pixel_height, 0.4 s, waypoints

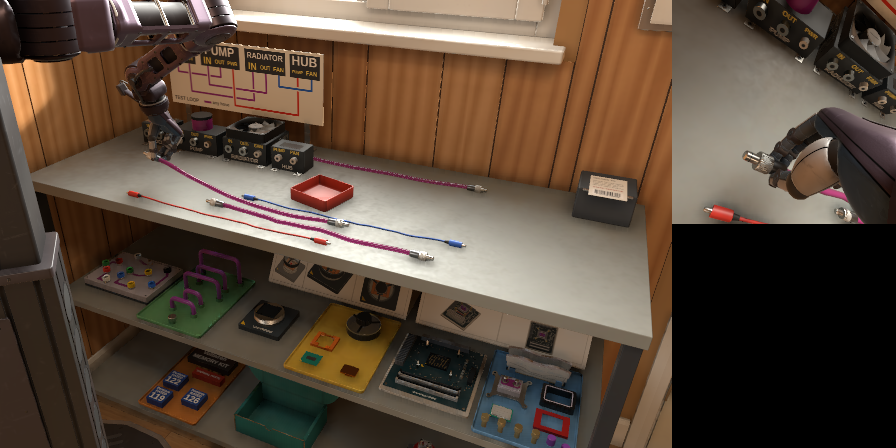R -415 513 1274, -27 91 -32, 58 42 70, 7, tips 9 28 104, 20 46 106, 6 49 106, -9 36 47, -18 35 43. Base. Camera 592, 1 48 88, 100 -2 0

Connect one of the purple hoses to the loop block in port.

R157156078500500500493t509542475i494478488m497477487r500500500l501499501 B571507541
